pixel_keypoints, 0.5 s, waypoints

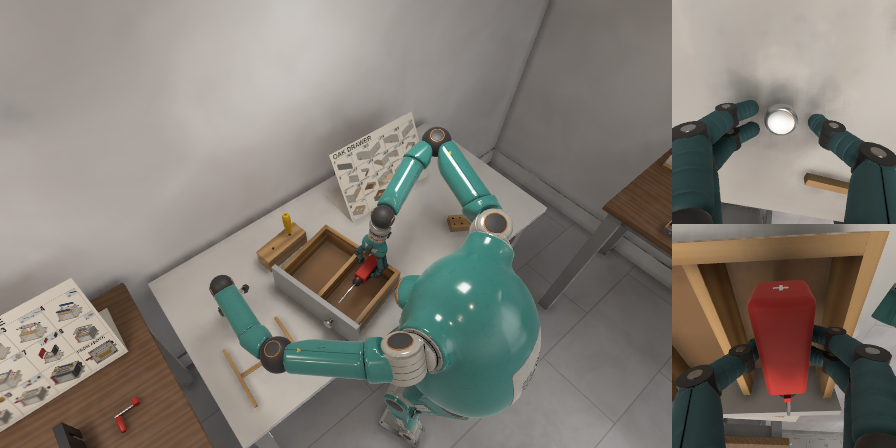R 110 151 1466, -14 74 66, 78 49 -38, 35, tips 0 -26 144, 12 26 146, -12 26 146. L -340 330 1480, 1 60 80, 78 49 -39, 47, tips 0 32 145, 12 -32 146, -12 -31 146. Base. Camera 1403, -2 -60 -80

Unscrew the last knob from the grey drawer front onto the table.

R538527499527559497536569501t500543475i500463483m500464484 L393614488406645490394631488t500498500i500501500m500501500 B500500500
